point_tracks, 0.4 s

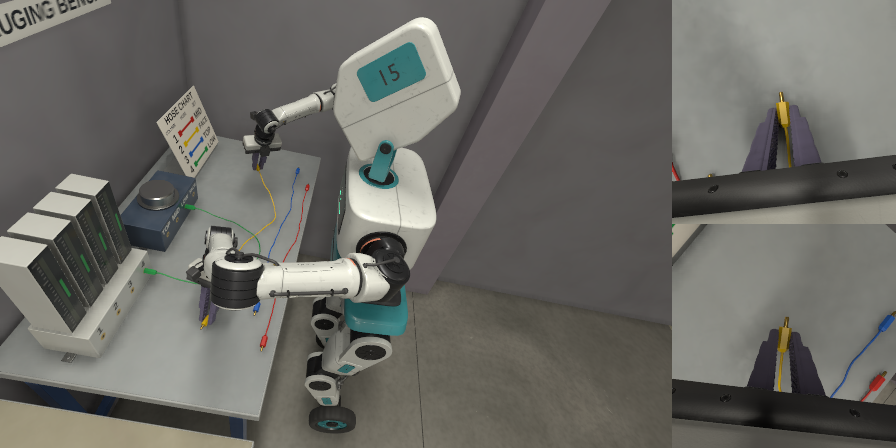R -307 -228 1378, -31 43 85, 89 -19 42, 16. L -363 263 990, -27 88 40, -94 -33 10, 16. Base. Camera 946, 18 -71 -69
0: (260.6, 146.0, 1.276)
1: (252.2, 165.4, 1.371)
2: (261.1, 164.3, 1.385)
10: (211.9, 282.0, 0.942)
11: (200.8, 314.1, 0.992)
12: (212.2, 318.7, 0.988)
base: (0.000, 0.000, 0.000)

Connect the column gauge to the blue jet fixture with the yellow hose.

0: (259.0, 146.8, 1.271)
1: (252.4, 166.1, 1.368)
2: (257.4, 165.3, 1.377)
10: (211.6, 280.0, 0.935)
11: (202.9, 313.4, 0.984)
12: (209.2, 316.0, 0.982)
